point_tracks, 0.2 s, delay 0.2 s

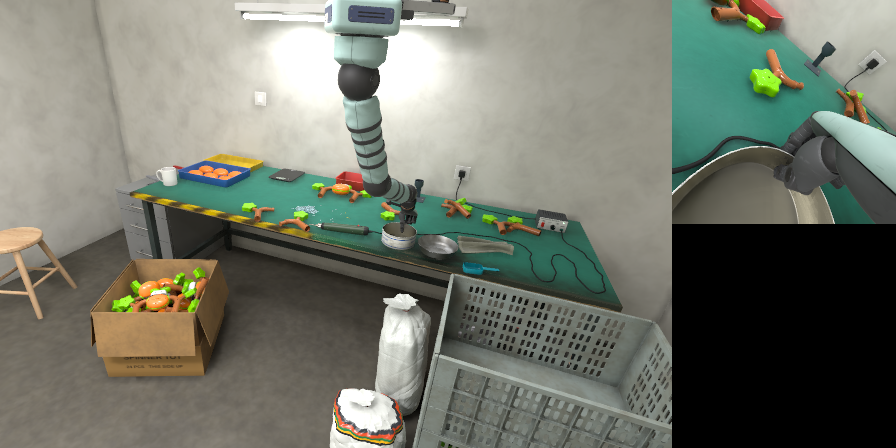R 313 26 1733, -9 93 35, 36 -30 88, 0, tips 15 41 123, 21 53 125, 5 52 124, -11 40 59, -27 38 54. Base. Camera 1544, 5 -90 -44
0: (405.4, 204.3, 1.691)
1: (401.1, 229.2, 1.724)
2: (402.0, 227.8, 1.742)
3: (0.015, 0.041, 0.123)
4: (0.021, 0.053, 0.125)
5: (0.005, 0.052, 0.124)
6: (-0.011, 0.040, 0.059)
7: (-0.027, 0.038, 0.054)
base: (0.000, 0.000, 0.000)

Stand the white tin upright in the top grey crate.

0: (405.6, 203.1, 1.690)
1: (401.2, 228.1, 1.723)
2: (402.0, 226.8, 1.741)
3: (0.019, 0.071, 0.107)
4: (0.019, 0.034, 0.116)
5: (0.005, 0.039, 0.116)
6: (-0.011, 0.041, 0.056)
7: (-0.027, 0.039, 0.052)
